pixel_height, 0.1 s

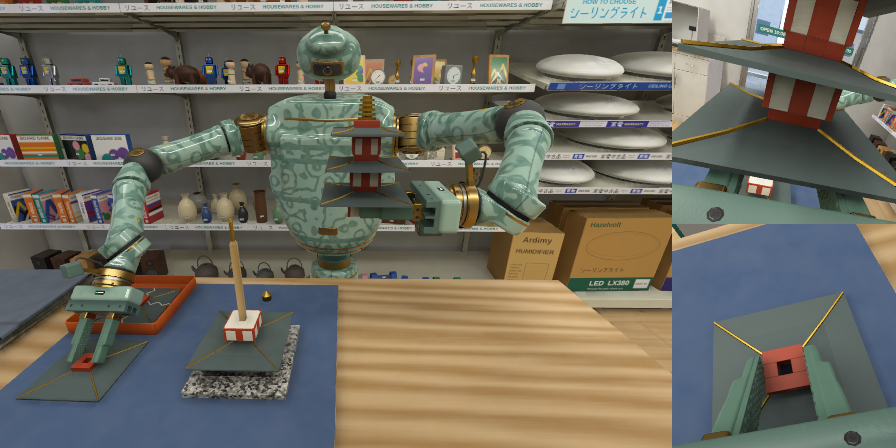R -442 421 442, -3 67 -74, -100 0 4, 33. L 46 144 453, -100 0 3, 3 -1 100, 45. Base. Camera 459, 0 36 93, 100 0 0

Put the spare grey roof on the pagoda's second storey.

R084347055500500500467 L366203316500500500490 B500500500
